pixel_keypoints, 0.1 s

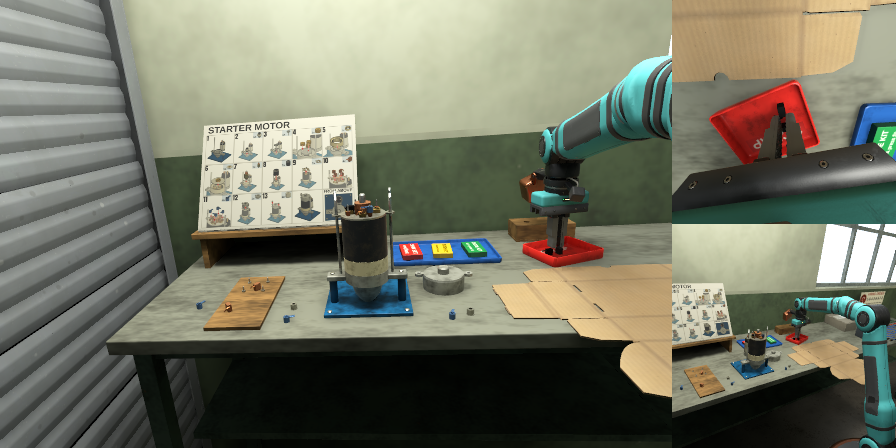R 515 42 939, 7 96 28, -99 10 -8, 8. Camera 385, -8 -96 -28

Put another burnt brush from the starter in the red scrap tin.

R720459504720532503712534504
